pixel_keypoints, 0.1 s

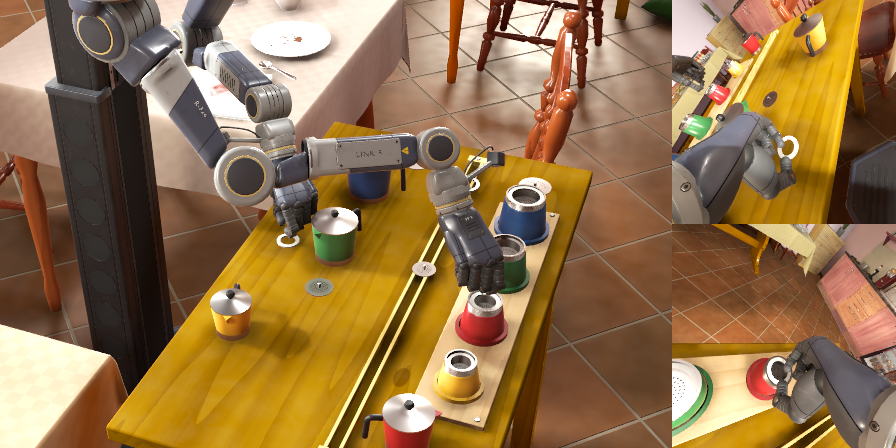R 228 101 1692, 1 80 60, 51 52 -69, 5, tips 18 32 106, 18 62 108, 7 43 74, -10 40 66, -21 39 60. L -92 13 1940, 0 81 59, -40 -54 74, 6, tips 18 -31 106, 18 -62 108, 7 -43 74, -10 -40 66, -22 -39 59. Base. Camera 1159, 0 -81 -59

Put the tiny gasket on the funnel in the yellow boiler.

R646501500634583500646598498t500500500i500500500m500500500r500500500l501500499 L448428500446502501452516499t500500500i500500500m500500500r500500499l500500500 B500500500
